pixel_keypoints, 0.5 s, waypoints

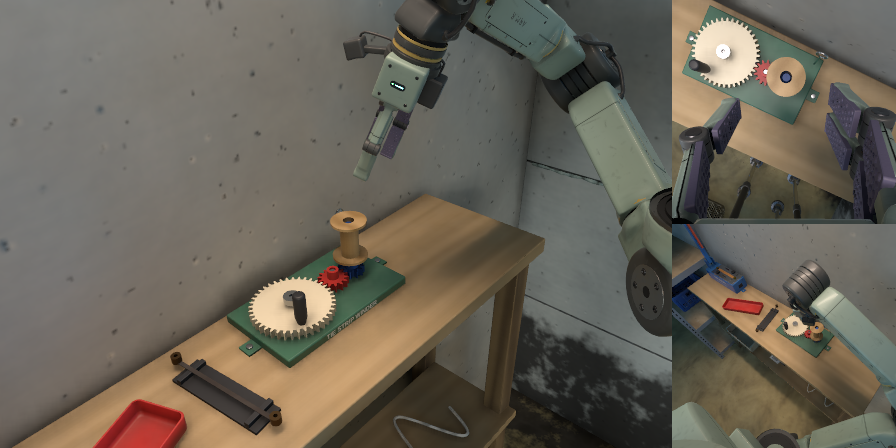R 50 -93 771, -30 74 60, 34 -51 79, 72. Camera 552, -6 -85 -53

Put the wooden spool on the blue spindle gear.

done
